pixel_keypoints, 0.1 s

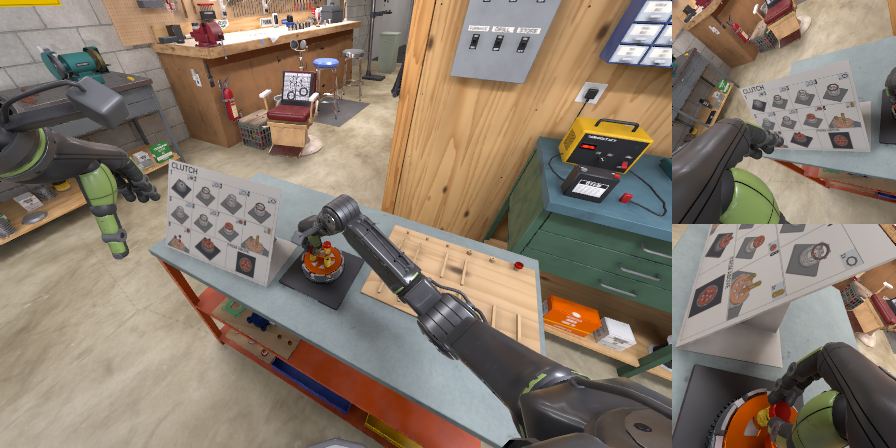R -69 72 723, -1 73 68, -64 -53 56, 12, tips 14 33 123, 24 57 125, 7 64 125, -10 43 56, -22 41 51. L -277 -8 350, 0 74 67, 22 65 -72, 96, tips 15 12 123, 21 -106 124, 4 -106 125, -13 -107 122, -28 -104 102. Base. Camera 657, 0 -74 -67

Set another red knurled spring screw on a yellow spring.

R472489502475540504474532499t502517494i498491496m499488495r500500500l500500500 L241364500284535500314455500 B500500500
